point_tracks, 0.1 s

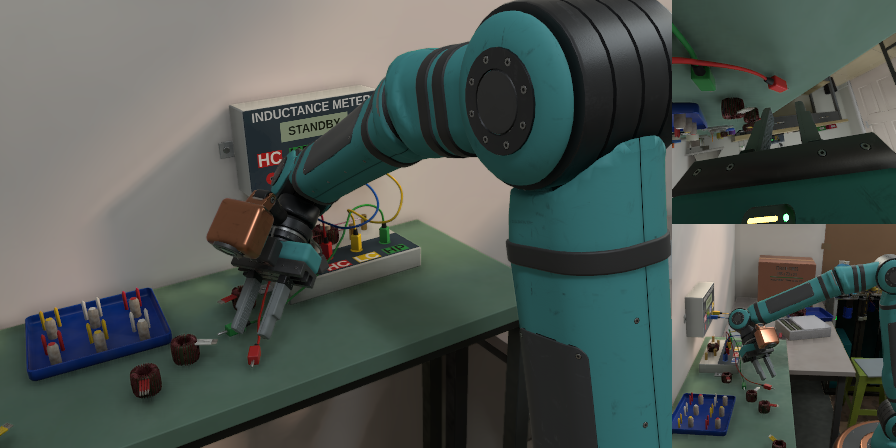R -111 136 854, -30 87 -39, 90 11 -43, 31. Camera 488, -6 -93 -37
0: (281.5, 245.1, 0.901)
1: (235.8, 321.4, 0.865)
2: (268.2, 328.4, 0.843)

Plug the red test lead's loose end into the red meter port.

0: (281.6, 246.8, 0.902)
1: (236.1, 323.2, 0.866)
2: (268.5, 330.1, 0.844)
